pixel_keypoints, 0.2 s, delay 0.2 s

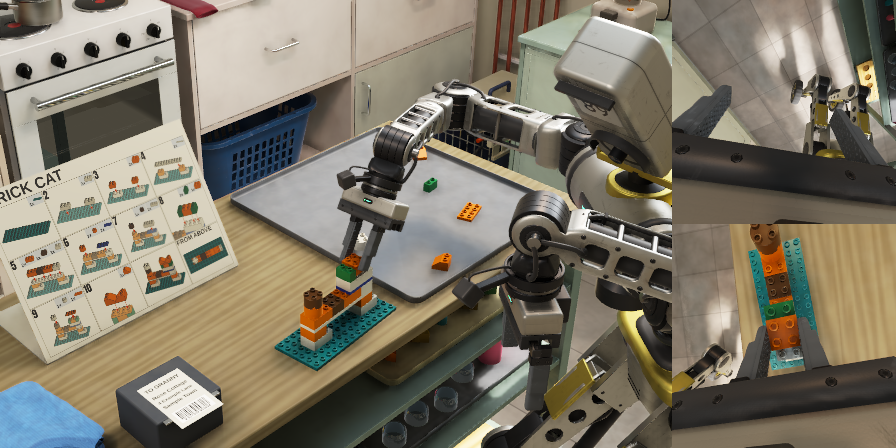R 33 63 1738, -32 94 12, -78 -33 53, 30. L 230 178 1238, 0 85 52, -9 -52 85, 110. Base. Camera 1081, 0 -85 -52

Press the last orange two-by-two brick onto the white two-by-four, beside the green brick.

R540460502523560507514555497 L693594500 B500500500
